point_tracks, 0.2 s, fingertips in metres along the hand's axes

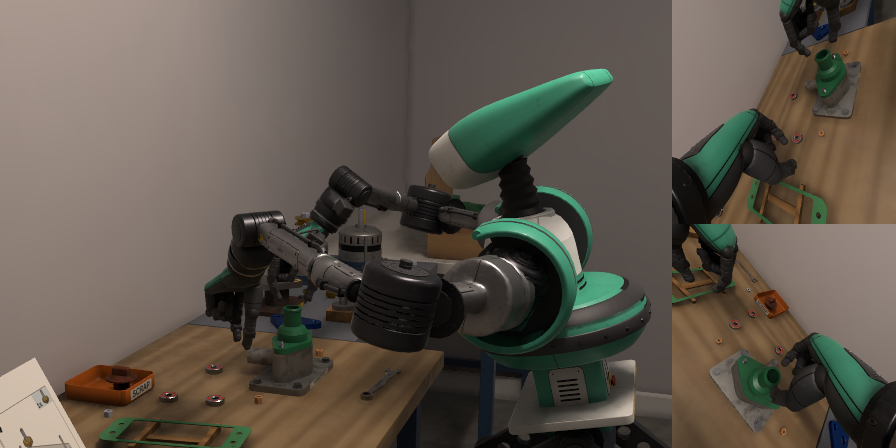R -78 127 1710, -1 99 15, -100 0 -6, 23, tips 15 20 124, 15 73 126, 6 43 74, -10 40 66, -21 39 59. L -151 181 1511, -2 98 17, 46 16 -88, 15, tips 15 -26 124, 15 -68 126, 6 -44 74, -10 -40 66, -21 -39 59. Base. Camera 575, 1 -99 -17
0: (291.7, 227.9, 1.692)
1: (303.7, 293.1, 1.711)
2: (279.8, 293.3, 1.709)
3 thumb: (0.015, 0.020, 0.124)
4 index: (0.015, 0.073, 0.126)
5 middle: (0.006, 0.043, 0.074)
6 ring: (-0.010, 0.040, 0.066)
7 little: (-0.021, 0.039, 0.059)
10: (241.0, 262.6, 1.490)
11: (244.9, 338.8, 1.495)
12: (236.9, 333.0, 1.526)
13 thumb: (0.015, -0.026, 0.124)
14 index: (0.015, -0.068, 0.126)
15 middle: (0.006, -0.044, 0.074)
16 ring: (-0.010, -0.040, 0.066)
17 little: (-0.021, -0.039, 0.059)
base: (0.000, 0.000, 0.000)

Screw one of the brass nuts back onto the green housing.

0: (299.1, 228.2, 1.725)
1: (310.7, 291.9, 1.747)
2: (287.8, 292.7, 1.740)
3 thumb: (0.015, 0.019, 0.124)
4 index: (0.015, 0.072, 0.125)
5 middle: (0.006, 0.043, 0.073)
6 ring: (-0.010, 0.041, 0.065)
7 little: (-0.021, 0.039, 0.060)
10: (241.1, 262.6, 1.490)
11: (245.0, 338.7, 1.496)
12: (237.0, 332.9, 1.526)
14 index: (0.015, -0.067, 0.125)
15 middle: (0.006, -0.043, 0.074)
16 ring: (-0.010, -0.041, 0.066)
17 little: (-0.021, -0.039, 0.060)
